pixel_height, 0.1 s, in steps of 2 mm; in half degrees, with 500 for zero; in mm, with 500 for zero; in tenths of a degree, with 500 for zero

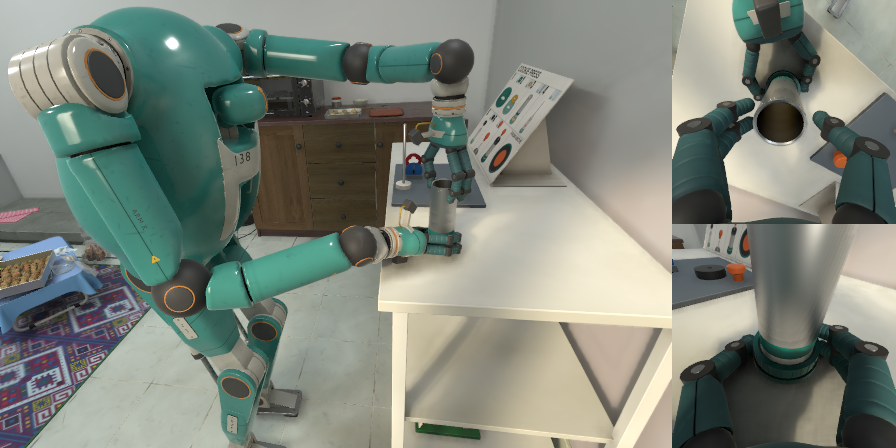R 199 408 674, 79 28 54, 59 -11 -80, 62, tips 0 -39 145, 12 37 146, -12 43 147. L 198 295 675, 0 100 -1, -36 2 93, 64, tips 0 41 145, 12 -40 146, -12 -40 147. Base. Camera 1205, -3 47 88, 100 7 0

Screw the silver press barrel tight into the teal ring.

R439235398500500500485t500503500i500500500m500493499 L442187455500444501501i500500500m500499500 B500500500
